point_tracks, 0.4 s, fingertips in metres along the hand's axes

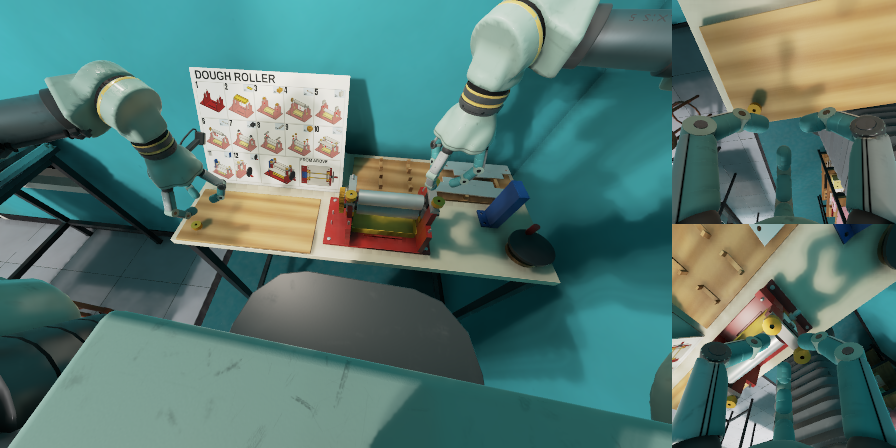R 219 -96 468, 0 57 82, 19 81 -56, 37, tips 0 -26 147, 23 13 147, -22 13 147. L -313 -48 524, 1 56 83, 97 -20 13, 38, tips 0 27 132, 23 -13 133, -24 -14 133. Base. Camera 514, 0 -57 -82
0: (467.7, 123.1, 0.369)
1: (433.8, 167.7, 0.483)
2: (446.2, 186.5, 0.452)
3 thumb: (0.000, -0.026, 0.147)
4 index: (0.023, 0.013, 0.147)
5 middle: (-0.022, 0.013, 0.147)
10: (169.6, 161.9, 0.425)
11: (214.2, 200.0, 0.528)
12: (188.2, 204.7, 0.520)
13 thumb: (0.000, 0.027, 0.132)
14 index: (0.023, -0.013, 0.133)
15 middle: (-0.024, -0.014, 0.133)
base: (0.000, 0.000, 0.000)

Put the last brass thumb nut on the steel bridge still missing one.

0: (469.8, 124.2, 0.361)
1: (427.9, 173.1, 0.469)
2: (454.8, 184.1, 0.451)
4 index: (0.023, 0.014, 0.147)
5 middle: (-0.023, 0.013, 0.147)
10: (153.7, 178.0, 0.460)
11: (197.8, 208.1, 0.568)
12: (173.4, 218.2, 0.551)
